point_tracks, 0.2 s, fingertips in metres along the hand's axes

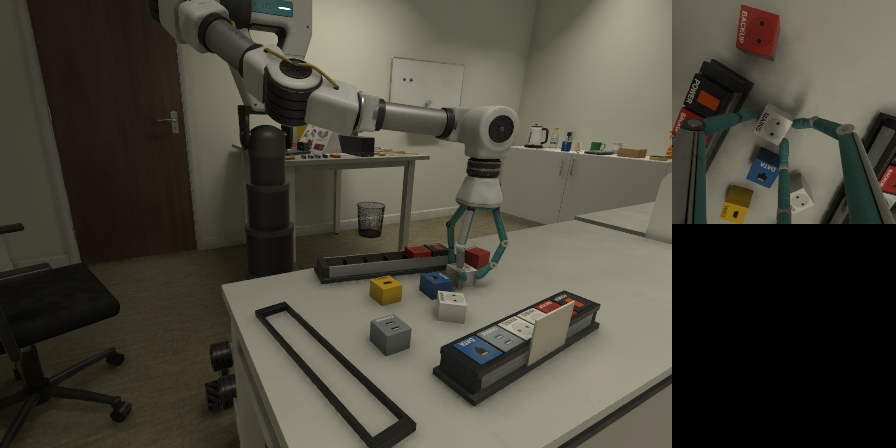R 275 101 728, -2 95 30, 31 29 -91, 49, tips 0 -53 200, 17 10 199, -17 10 200. Camera 337, 2 -96 -29
0: (475.1, 216.3, 0.692)
1: (456.6, 265.0, 0.759)
2: (478.3, 278.9, 0.697)
3 thumb: (0.000, -0.053, 0.200)
4 index: (0.017, 0.010, 0.199)
5 middle: (-0.017, 0.010, 0.200)

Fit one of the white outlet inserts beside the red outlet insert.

0: (475.0, 216.4, 0.692)
1: (456.4, 265.0, 0.760)
2: (477.9, 278.9, 0.697)
3 thumb: (0.000, -0.054, 0.200)
4 index: (0.017, 0.009, 0.199)
